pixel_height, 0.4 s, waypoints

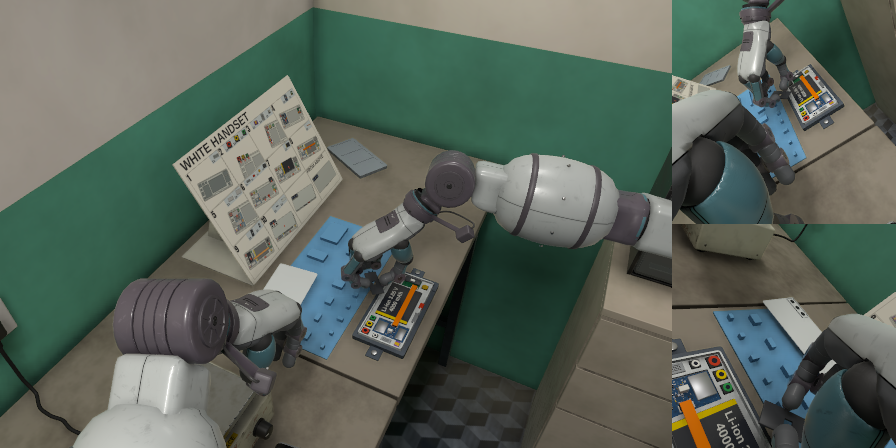R 70 753 690, -5 100 0, -98 -5 -17, 7, tips 24 38 134, 27 76 135, 9 55 81. L -84 632 424, 0 100 0, -45 0 -89, 30, tips 21 -33 153, 30 -83 155, 6 -83 154. Base. Camera 786, 0 66 75, 100 0 0

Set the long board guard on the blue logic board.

R381302033500450500493t500504499i500496499m500500500 L273368153t500500500i500500500m500500500 B500500500
